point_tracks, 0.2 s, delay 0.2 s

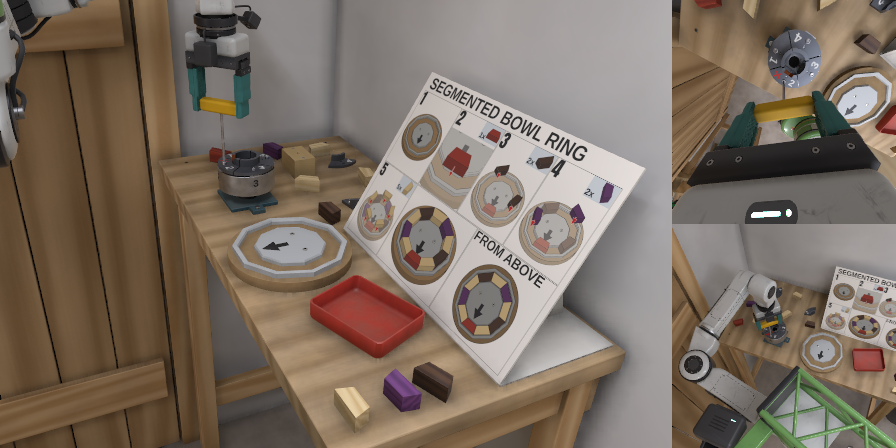R -198 -203 1069, -3 88 48, 92 21 -32, 75. Base. Camera 527, 4 -88 -48
0: (215.6, 33.7, 1.012)
1: (196.3, 101.1, 1.084)
2: (243.9, 109.3, 1.054)
base: (0.000, 0.000, 0.000)

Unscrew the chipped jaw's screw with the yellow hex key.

0: (216.9, 33.9, 1.012)
1: (196.8, 108.3, 1.051)
2: (244.0, 102.2, 1.088)
